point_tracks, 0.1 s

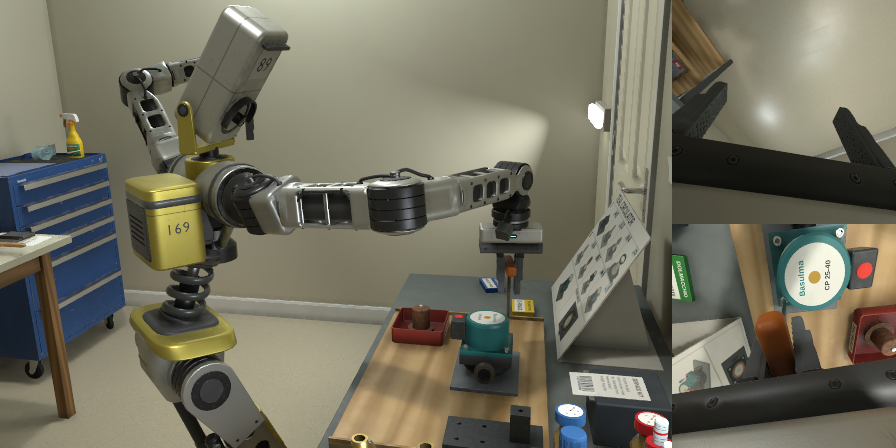R 328 119 1231, 4 97 25, -99 0 17, 17. L -273 -258 1865, 4 97 25, -53 -19 82, 110. Base. Camera 615, -4 -97 -25
0: (509.6, 224.8, 1.201)
1: (518.1, 286.1, 1.228)
2: (497.9, 285.8, 1.234)
10: (236.8, 90.6, 1.834)
11: (231.1, 131.4, 1.918)
12: (249.8, 135.0, 1.811)
base: (0.000, 0.000, 0.000)

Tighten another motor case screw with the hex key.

0: (508.1, 222.2, 1.204)
1: (511.6, 282.7, 1.236)
2: (501.7, 283.9, 1.232)
10: (236.8, 90.7, 1.835)
11: (231.0, 131.4, 1.919)
12: (249.8, 135.0, 1.812)
base: (0.000, 0.000, 0.001)
